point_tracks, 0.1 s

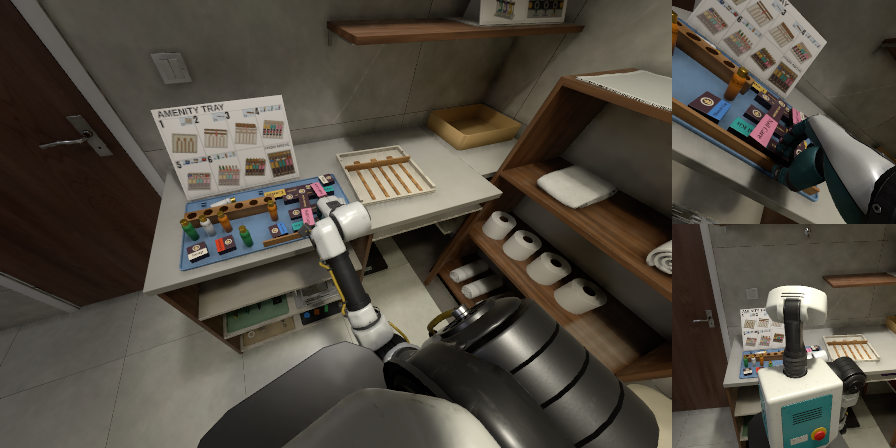R -35 -6 700, -11 45 89, -32 -86 39, 17, tips 15 31 124, 23 63 125, 7 63 125, -10 41 66, -22 39 59. Base. Head -32 47. Camera 579, 2 -65 -76
0: (326.9, 200.7, 0.593)
1: (325.6, 226.4, 0.692)
2: (322.1, 216.2, 0.707)
3: (0.015, 0.031, 0.124)
4: (0.023, 0.063, 0.125)
5: (0.007, 0.063, 0.125)
6: (-0.010, 0.041, 0.066)
7: (-0.022, 0.039, 0.059)
base: (0.000, 0.000, 0.000)
head: (-0.551, 0.815)

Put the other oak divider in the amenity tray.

0: (327.1, 201.8, 0.598)
1: (325.9, 227.2, 0.697)
2: (322.3, 217.0, 0.711)
7: (-0.021, 0.039, 0.058)
